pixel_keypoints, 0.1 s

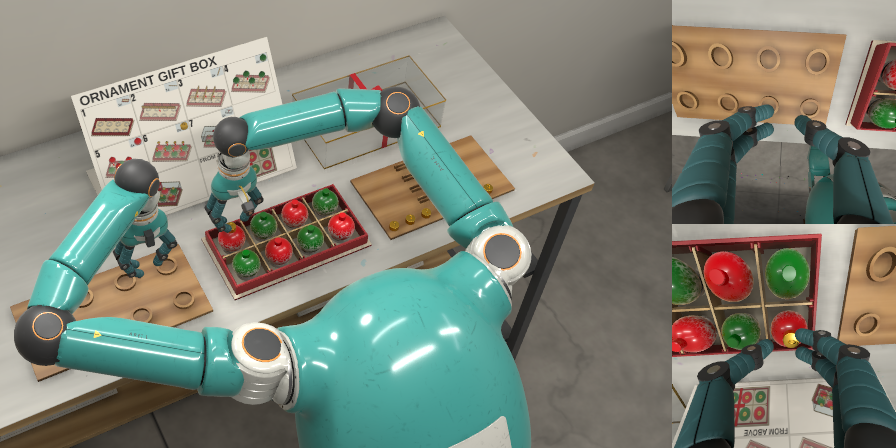R -202 -11 1838, -7 62 78, -88 33 -35, 24, tips 0 -21 145, 12 20 147, -12 20 147. L -352 73 1714, -9 62 78, 88 -32 35, 23, tips 0 21 145, 12 -19 146, -12 -19 147. Base. Camera 1543, 5 -62 -79

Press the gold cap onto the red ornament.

R395439504405493503388502505t500504500i500496500m500495500 L307497500t500500500i500500500m500500500 B500500500
